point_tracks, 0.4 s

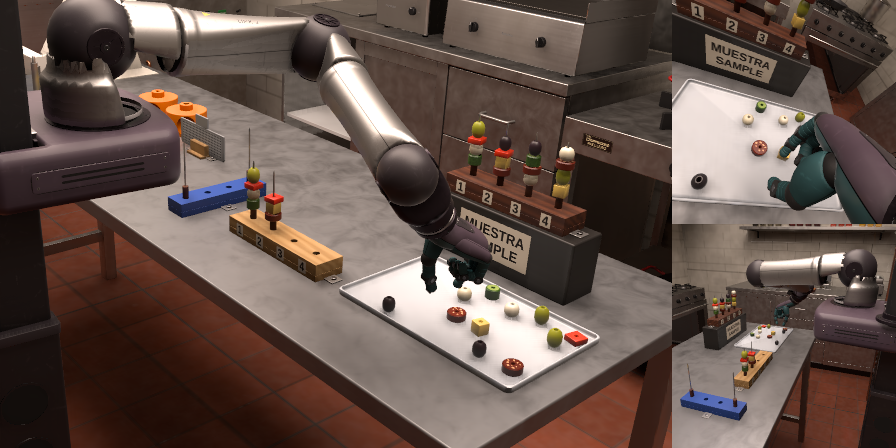R 158 84 1217, -14 81 58, 92 -12 38, 16, tips 15 25 124, 15 69 125, 6 43 74, -10 40 66, -21 39 60. Base. Camera 657, 5 -91 -41
0: (463.2, 213.5, 1.148)
1: (433.8, 282.9, 1.210)
2: (455.5, 279.2, 1.224)
3: (0.015, 0.025, 0.124)
4: (0.015, 0.069, 0.125)
5: (0.006, 0.043, 0.074)
6: (-0.010, 0.040, 0.066)
7: (-0.021, 0.039, 0.060)
base: (0.000, 0.000, 0.000)

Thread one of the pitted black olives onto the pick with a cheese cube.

0: (502.0, 253.6, 1.110)
1: (470.9, 323.2, 1.173)
2: (493.4, 319.3, 1.185)
5: (0.006, 0.043, 0.075)
6: (-0.010, 0.041, 0.066)
